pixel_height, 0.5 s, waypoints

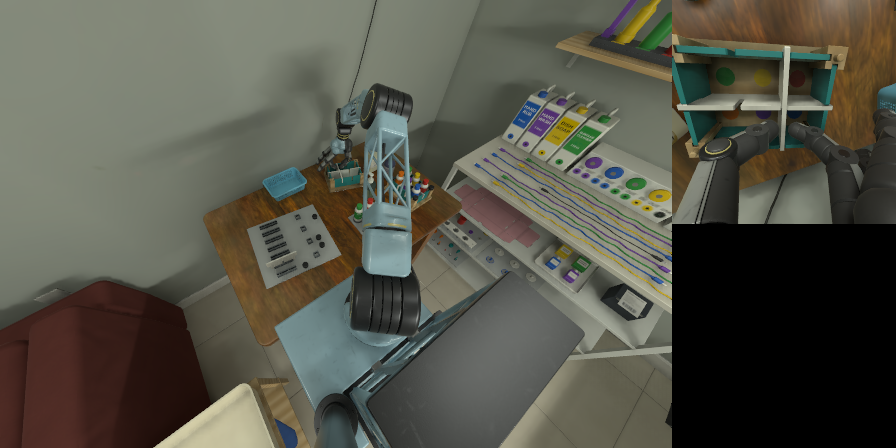R 13 855 988, -12 99 -4, -97 -12 -23, 11, tips 0 -19 175, 30 115 165, 0 16 177, -30 112 166. Camera 948, 0 82 57, 100 0 0

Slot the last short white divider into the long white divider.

R327176136500539499501t500500500i500510492m500501500r500512491
